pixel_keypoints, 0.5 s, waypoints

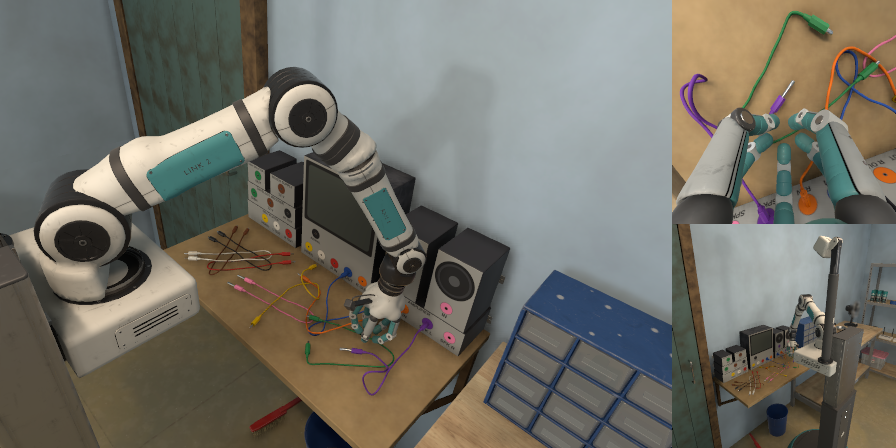R 80 260 1058, -27 79 55, 41 -42 81, 29, tips 0 -23 147, 21 -7 147, 13 18 147, -13 18 147, -22 -7 147. Base. Camera 853, 7 -83 -55

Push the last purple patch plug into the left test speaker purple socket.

R539622496520680499526665494t500500500i500500500m500500500r500500500l500500500 B500500500
